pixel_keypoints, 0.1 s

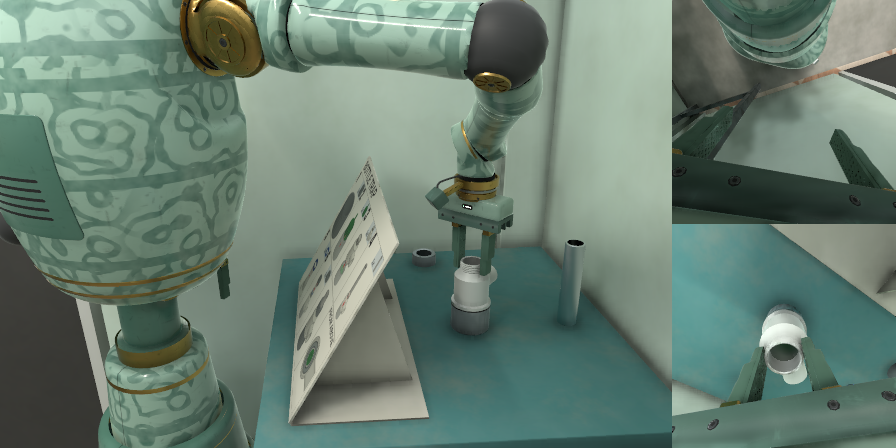R 227 66 950, 4 93 36, -72 -22 66, 39. L -279 131 1189, 5 93 36, -86 -14 48, 110. Base. Camera 537, -4 -93 -36

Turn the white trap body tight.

R638456500647564504622552497 B500500500
